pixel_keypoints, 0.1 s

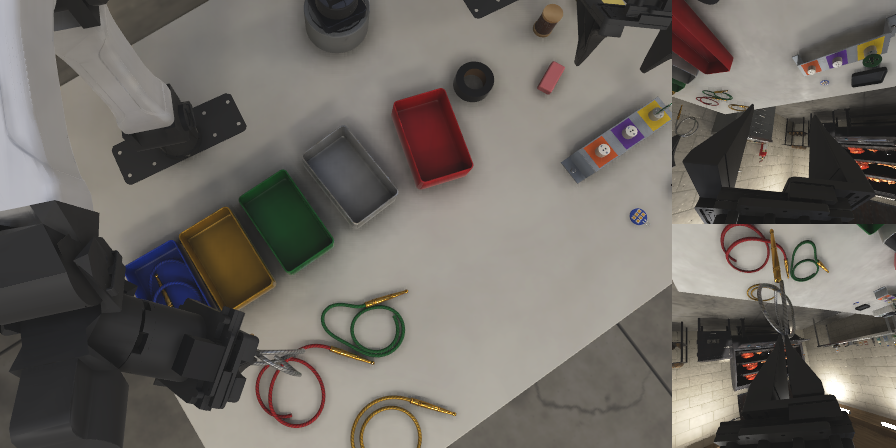R -91 133 513, 70 35 62, 31 -93 18, 4. L 331 -197 598, -5 75 66, 99 13 -6, 75. Camera 720, -1 -20 -98

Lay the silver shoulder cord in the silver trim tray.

R329572526427638523435612521 L822113500815259500734247500
